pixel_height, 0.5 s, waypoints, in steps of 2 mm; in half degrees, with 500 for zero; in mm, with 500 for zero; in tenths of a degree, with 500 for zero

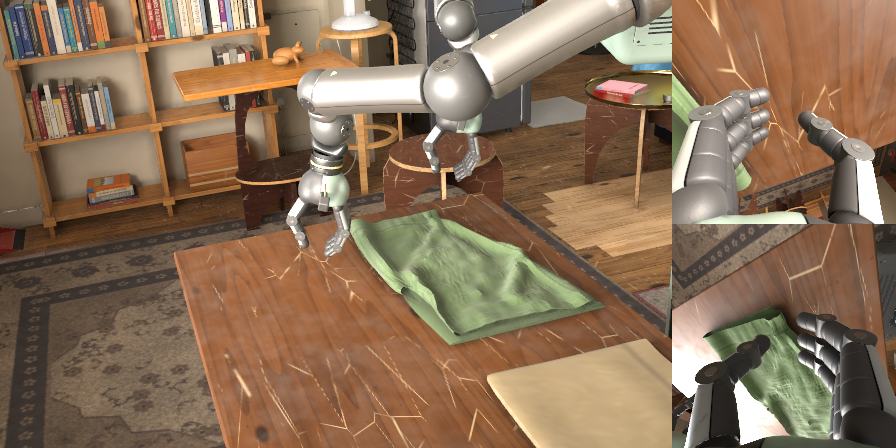R 185 616 1614, -22 98 1, 97 22 -6, 28, tips 0 -24 145, 23 22 147, 0 22 147, -23 22 146. L -87 662 1396, -19 98 1, -98 -19 7, 29, tips 0 24 145, 23 -23 146, 0 -23 146, -23 -23 147. Base. Camera 1509, -3 41 91, 100 8 0

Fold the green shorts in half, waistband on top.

R449166448500500501499t500500500i500500500m500500500r500501500 L318240425500500501501t500500500i500500500m500500500r500500500 B516491470
